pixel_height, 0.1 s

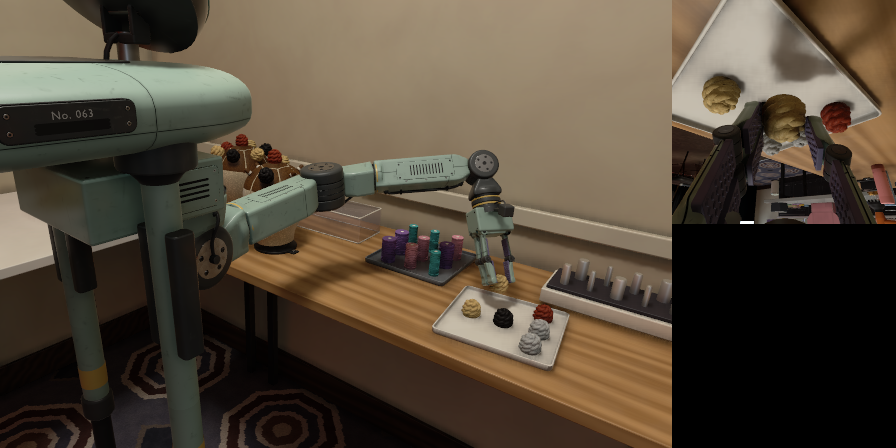R 367 440 932, 12 82 -56, 98 0 22, 37. Base. Camera 518, 1 34 94, 100 -3 0

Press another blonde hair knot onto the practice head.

R477260100507492504489 B500500500
